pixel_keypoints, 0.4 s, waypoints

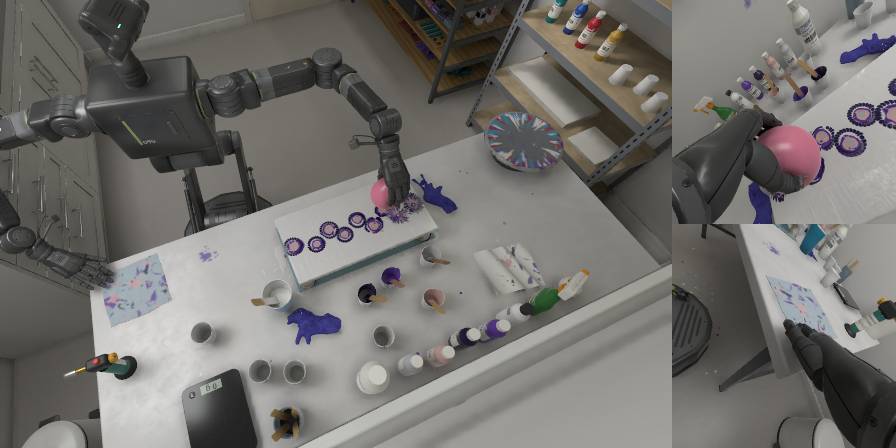R -851 162 1169, 3 49 87, 94 28 -19, 29, tips 56 104 74, 26 143 97, 4 153 102, -17 145 98, -40 123 85. L 160 -100 1064, 0 46 89, -34 -83 44, 73, tips 16 -1 124, 21 -88 126, 4 -90 125, -12 -86 122, -28 -85 109. Base. Camera 1097, 0 -46 -89

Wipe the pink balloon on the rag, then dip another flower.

R233547504253564503261569506i500500500m501489511r500500500l500500500 L553430537542449530552476537t500494501i500503501m500502500r499502500
